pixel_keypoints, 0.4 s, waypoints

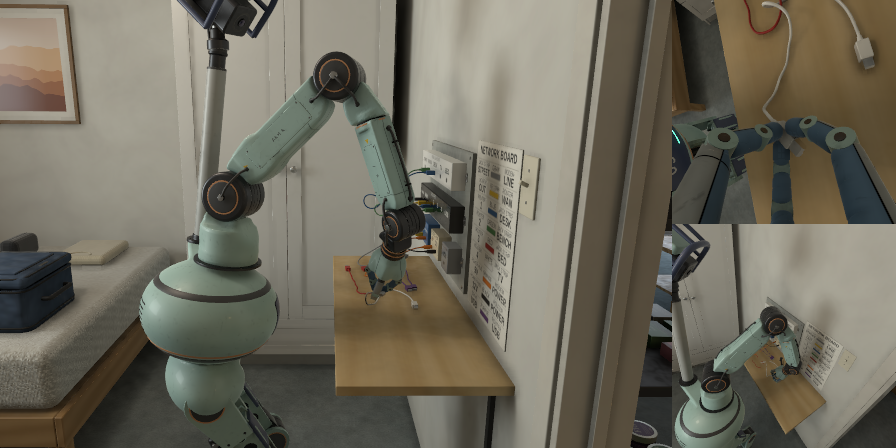R 109 171 1299, -17 70 69, 63 62 -47, 9, tips 0 -10 144, 12 3 146, -14 5 146. Base. Camera 1344, 1 -97 -23

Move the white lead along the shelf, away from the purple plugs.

R546567489538601497542610499t500501500i482500491m517497492 B500500500
